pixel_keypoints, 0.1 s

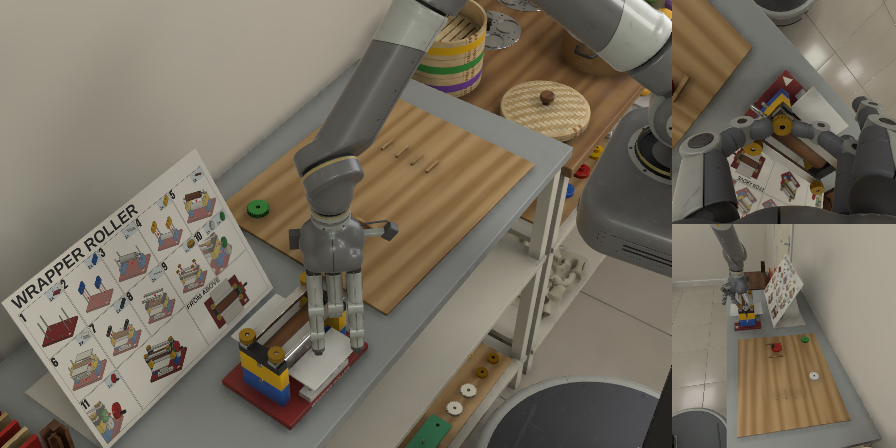R -3 118 1646, 3 72 69, 6 69 -72, 19, tips 0 -25 158, 30 97 175, 0 18 160, -30 97 175. Base. Camera 1397, -2 -70 -71

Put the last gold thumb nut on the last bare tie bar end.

R495531501496600498498617504t500503499i500500500m500493497r500500500 B500500500
